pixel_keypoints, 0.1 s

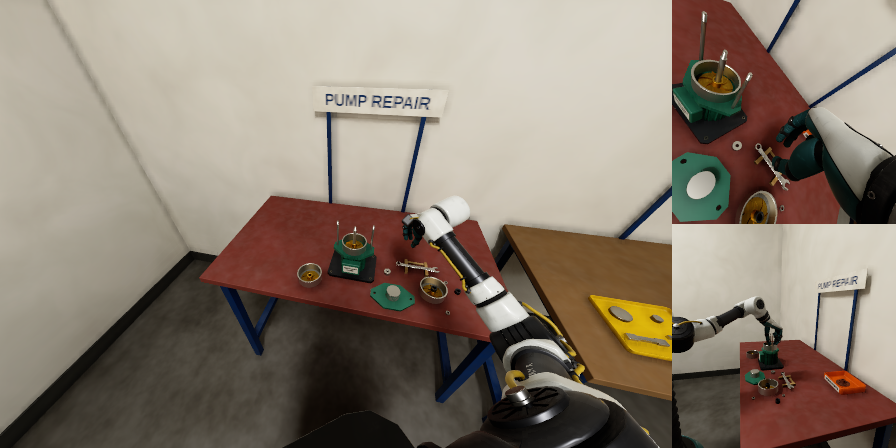R 259 57 774, 1 77 64, -17 -63 76, 22, tips 15 29 124, 24 66 125, 6 65 125, -10 40 66, -21 40 59. Base. Camera 733, 0 -78 -62

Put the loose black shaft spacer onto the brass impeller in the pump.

R594500515587543518583534507t500500500i500500500m500499500r500500500l500500500 B500500500
